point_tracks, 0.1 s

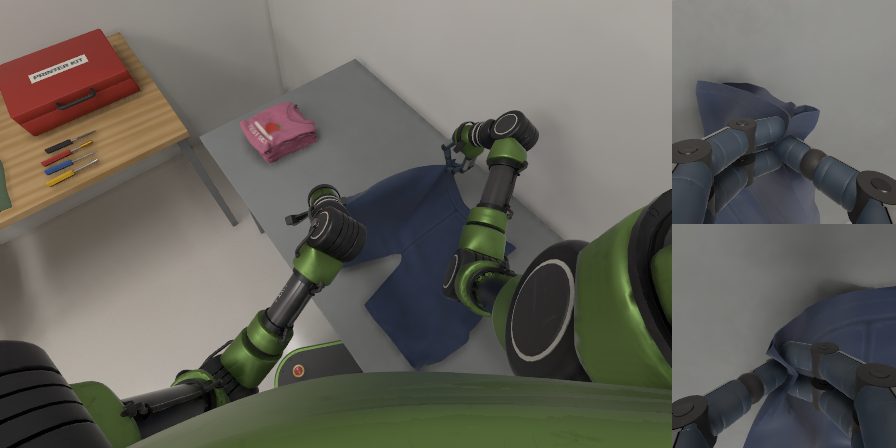R 335 -174 917, -7 36 93, 59 77 -25, 0, tips 0 -6 142, 12 6 144, -12 6 144. L -23 -18 749, -3 14 99, -28 -95 13, 0, tips 0 3 140, 12 -8 144, -12 -7 144. Base. Camera 883, 0 -44 -90
0: (469.1, 138.4, 0.805)
1: (447.6, 161.1, 0.920)
2: (452.3, 166.0, 0.914)
3: (0.000, -0.006, 0.142)
4: (0.012, 0.006, 0.144)
5: (-0.012, 0.006, 0.144)
10: (324.9, 205.6, 0.630)
11: (324.1, 211.4, 0.750)
12: (326.4, 219.4, 0.748)
13: (0.000, 0.003, 0.140)
14: (0.012, -0.008, 0.144)
15: (-0.012, -0.007, 0.144)
base: (0.000, 0.000, 0.000)

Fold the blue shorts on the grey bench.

0: (476.6, 140.1, 0.789)
1: (453.3, 162.3, 0.904)
2: (458.0, 167.4, 0.899)
3: (0.000, 0.012, 0.131)
4: (0.012, -0.008, 0.137)
5: (-0.012, -0.008, 0.137)
10: (331.5, 211.6, 0.606)
11: (330.3, 214.8, 0.726)
12: (332.6, 223.1, 0.724)
13: (0.000, -0.013, 0.131)
14: (0.012, 0.007, 0.137)
15: (-0.012, 0.008, 0.137)
